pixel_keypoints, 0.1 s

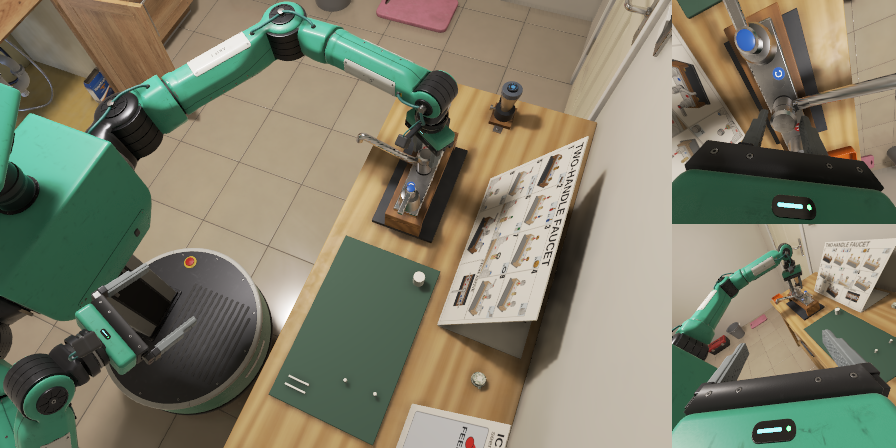R -281 120 809, 63 -51 59, 70 70 -15, 110. L 212 -164 1164, 8 45 89, -57 -72 41, 47. Base. Camera 1937, -7 -44 -90

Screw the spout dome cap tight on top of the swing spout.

R263679500304566500355651500 L593347500575387497601403504 B500500500
